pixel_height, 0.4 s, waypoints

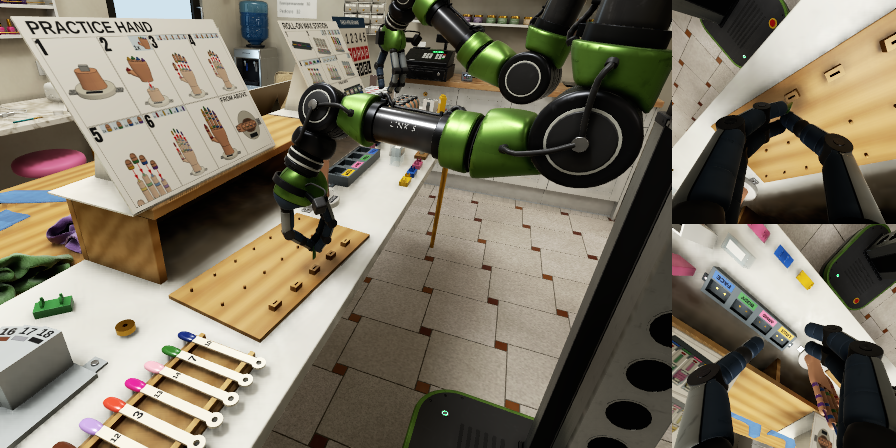R 148 162 1141, 0 100 0, 43 0 -90, 45, tips 0 -31 146, 12 31 147, -12 31 147. L -27 366 624, 19 98 11, -91 22 -36, 0, tips 0 5 144, 12 -5 146, -12 -4 145. Base. Camera 433, 2 46 89, 100 -4 0

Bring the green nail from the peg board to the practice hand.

R387084271500500500499t500500500i500500500m500500500 L315158188507499498500t500495497i500506497m500503499 B500500500
